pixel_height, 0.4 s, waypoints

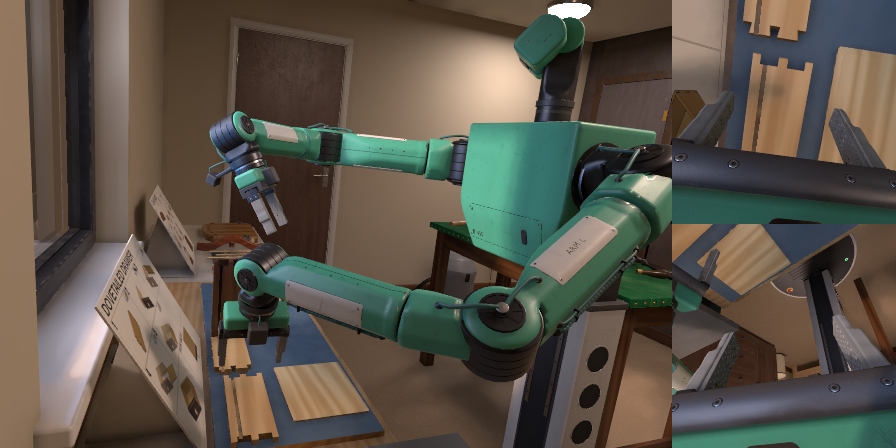R -111 182 901, 50 87 -6, 10 1 99, 92. L -123 413 754, -11 94 33, 95 0 30, 94. Base. Camera 506, 2 19 98, 100 -9 0

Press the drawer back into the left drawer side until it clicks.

R275223323 L244385032500499500500 B500500500
